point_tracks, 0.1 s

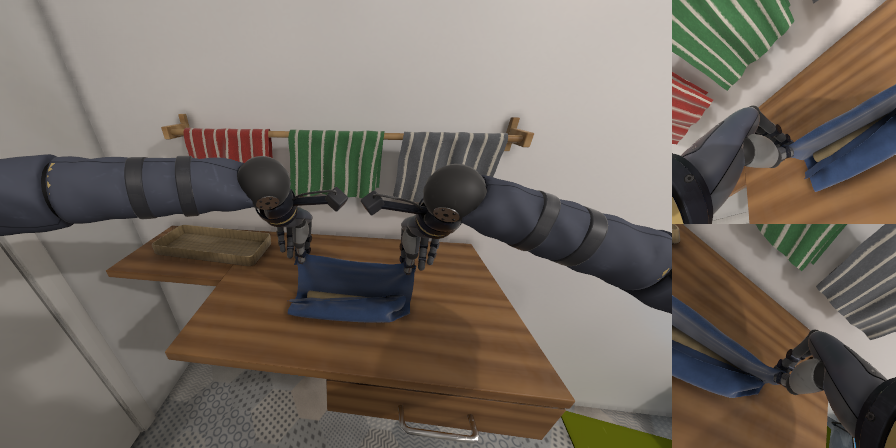R 145 83 504, -1 88 47, 10 -47 88, 0, tips 15 38 125, 22 49 125, 7 47 126, -13 47 122, -28 49 109. L -72 67 531, 0 88 47, -14 47 -87, 0, tips 15 -41 125, 22 -51 126, 4 -49 125, -12 -47 122, -28 -49 109. Base. Head 5 28. Camera 1227, 0 -88 -47
0: (416.0, 210.2, 0.448)
1: (407.3, 267.1, 0.495)
2: (405.9, 261.0, 0.513)
3: (0.015, 0.038, 0.125)
4: (0.022, 0.049, 0.125)
5: (0.007, 0.047, 0.126)
6: (-0.013, 0.047, 0.122)
7: (-0.028, 0.049, 0.109)
10: (297.4, 202.5, 0.474)
11: (300.2, 257.1, 0.522)
12: (302.6, 251.7, 0.540)
13: (0.015, -0.041, 0.125)
14: (0.022, -0.051, 0.126)
15: (0.004, -0.049, 0.125)
16: (-0.012, -0.047, 0.122)
17: (-0.028, -0.049, 0.109)
base: (0.000, 0.000, 0.000)
head: (0.088, 0.489)

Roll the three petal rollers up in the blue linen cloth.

0: (416.2, 210.2, 0.448)
1: (407.5, 267.1, 0.495)
2: (406.0, 261.0, 0.513)
3: (0.020, 0.075, 0.106)
4: (0.018, 0.029, 0.116)
5: (0.005, 0.037, 0.120)
10: (297.5, 202.6, 0.475)
11: (300.2, 257.2, 0.523)
12: (302.6, 251.8, 0.540)
13: (0.020, -0.078, 0.105)
14: (0.018, -0.029, 0.115)
15: (0.005, -0.040, 0.120)
